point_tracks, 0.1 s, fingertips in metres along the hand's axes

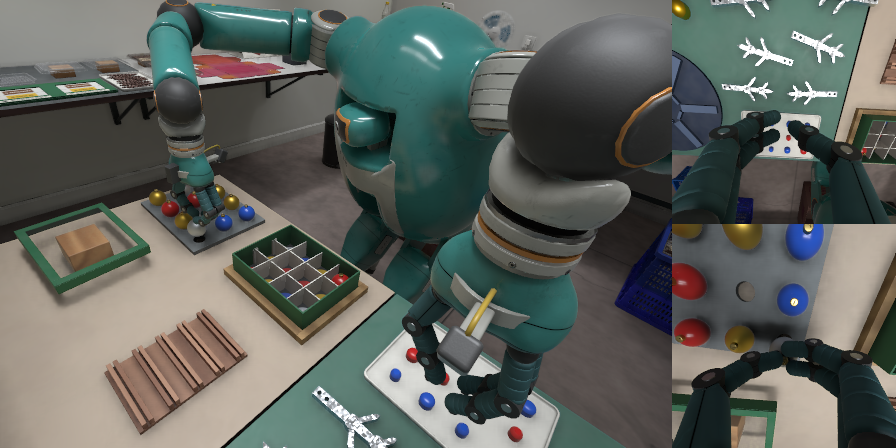R -277 -10 698, -9 81 58, 86 36 -36, 0, tips 0 -10 130, 12 6 130, -12 9 132. L 99 134 297, -10 81 58, -74 -45 51, 7, tips 0 13 146, 12 -12 147, -12 -12 146. Base. Camera 478, 10 -81 -58
0: (188.8, 163.9, 0.628)
1: (194.3, 216.2, 0.701)
2: (201.4, 219.7, 0.694)
3 thumb: (0.000, -0.010, 0.130)
4 index: (0.012, 0.006, 0.130)
5 middle: (-0.012, 0.009, 0.132)
10: (501.8, 277.8, 0.228)
11: (435.6, 368.0, 0.304)
12: (464.5, 389.5, 0.290)
13 thumb: (0.000, 0.013, 0.146)
14 index: (0.012, -0.012, 0.147)
15 middle: (-0.012, -0.012, 0.146)
base: (0.000, 0.000, 0.000)

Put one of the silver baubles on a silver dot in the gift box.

0: (187.2, 153.4, 0.616)
1: (193.0, 207.8, 0.689)
2: (200.2, 211.2, 0.682)
3 thumb: (0.000, -0.007, 0.129)
4 index: (0.012, 0.005, 0.130)
5 middle: (-0.012, 0.005, 0.130)
10: (502.0, 277.8, 0.228)
11: (435.9, 368.1, 0.304)
12: (464.5, 389.3, 0.290)
